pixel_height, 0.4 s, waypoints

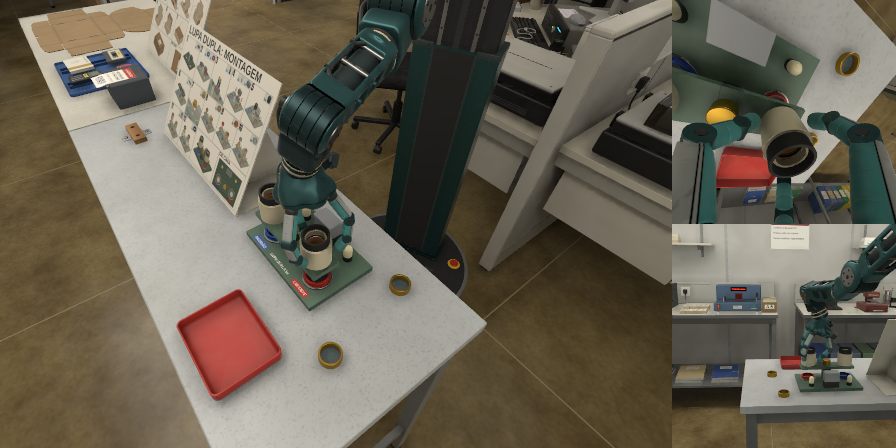R -29 485 407, 14 96 -24, 50 -28 -82, 63, tips 0 -40 152, 35 20 152, -35 20 152. Base. Camera 588, 1 73 69, 100 -1 0

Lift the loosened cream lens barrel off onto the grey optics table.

R315245103500609500501t500499501i500500500m500500500 B500500500
